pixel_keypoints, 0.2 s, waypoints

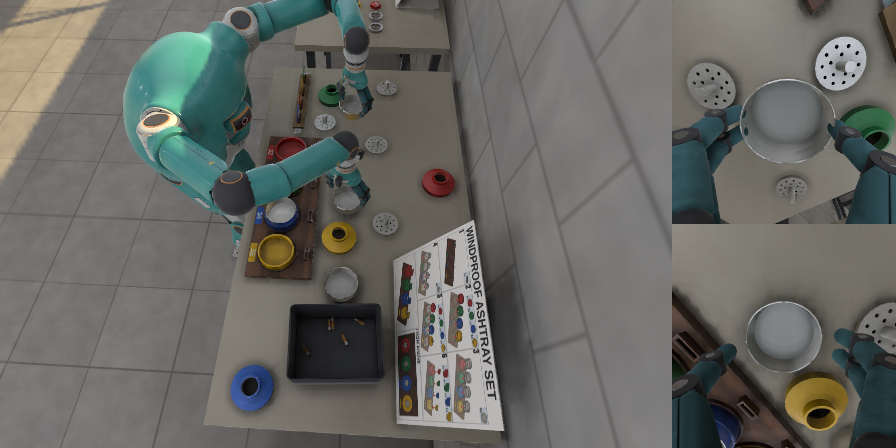R 34 -96 1105, 5 42 91, 84 47 -27, 100, tips 0 -59 146, 12 59 147, -12 59 147. L 60 -404 1221, 1 47 88, -73 -60 33, 83, tips 0 54 145, 12 -46 146, -12 -46 147. Base. Camera 992, -1 -47 -88

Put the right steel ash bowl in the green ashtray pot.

R509427520496447515524468520t500508500i500488500m500488500 L518276500508310498526330502t500481500i500517499m500516499 B500500500
